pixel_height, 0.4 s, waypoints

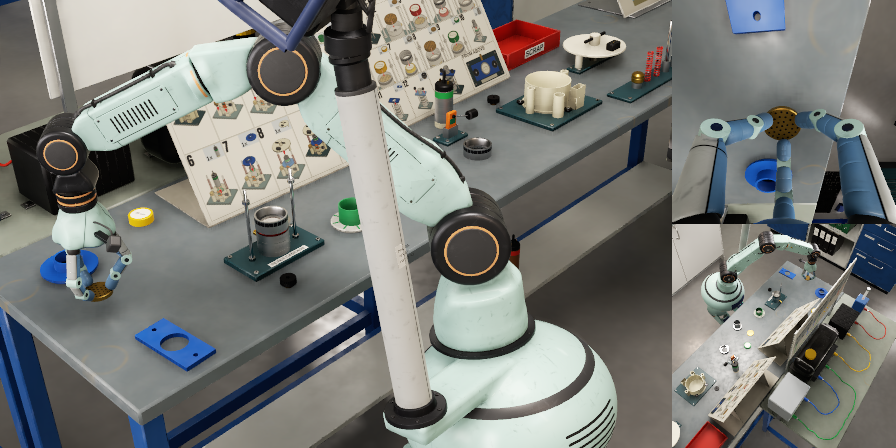R -430 855 1273, -1 100 0, -97 -1 -24, 31, tips 0 -23 144, 21 11 144, -21 12 145. Base. Camera 910, -3 51 86, 100 5 0

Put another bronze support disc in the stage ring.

R102220164500500500485t500520490i474486483m527485483 B500500500
